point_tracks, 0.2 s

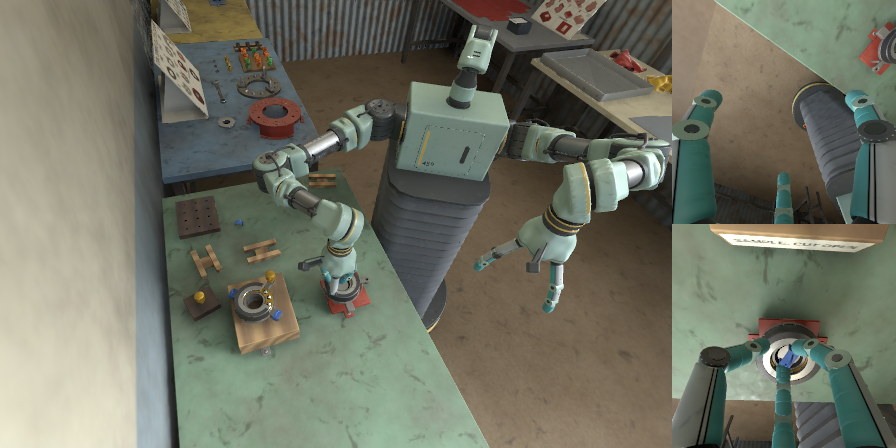R -2 153 972, -7 65 76, 13 -75 65, 28, tips 0 -27 147, 17 9 148, -18 9 149. L 374 97 744, -7 65 75, -99 -16 4, 142, tips 0 82 147, 71 -41 147, -71 -41 147. Base. Camera 928, 7 -65 -75
0: (337.6, 254.1, 0.881)
1: (332.9, 288.3, 0.956)
2: (335.4, 272.9, 0.987)
3: (0.000, -0.027, 0.147)
4: (0.017, 0.009, 0.148)
5: (-0.018, 0.009, 0.149)
10: (549.2, 233.7, 0.654)
11: (479.0, 264.4, 0.748)
12: (559.2, 277.3, 0.741)
13: (0.000, 0.082, 0.147)
14: (0.071, -0.041, 0.147)
15: (-0.071, -0.041, 0.147)
base: (0.000, 0.000, 0.000)

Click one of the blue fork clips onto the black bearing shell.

0: (352.9, 268.8, 0.860)
1: (349.4, 300.2, 0.940)
2: (346.4, 289.1, 0.960)
4: (0.000, 0.008, 0.142)
5: (-0.001, 0.008, 0.142)
10: (549.5, 233.8, 0.654)
11: (479.1, 264.4, 0.748)
12: (559.3, 277.4, 0.741)
